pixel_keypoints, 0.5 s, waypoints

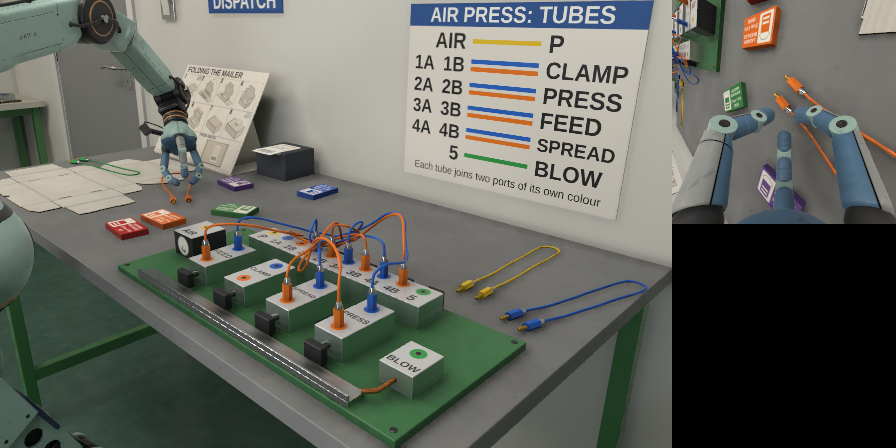R -366 -113 1407, 24 88 -40, -24 46 86, 26, tips 0 -21 147, 18 11 147, -18 11 147. Base. Camera 406, 0 -94 -34

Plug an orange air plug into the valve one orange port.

R344377490350430486351447491i500500500m500500500 B500500500
